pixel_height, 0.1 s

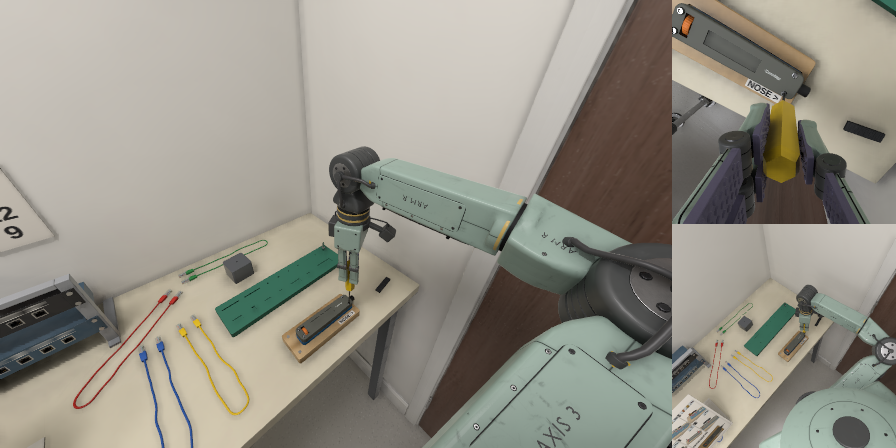R 33 411 408, 0 100 0, 32 0 95, 20. Base. Camera 566, 0 57 82, 100 0 0

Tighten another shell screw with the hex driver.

R349270155500500500480
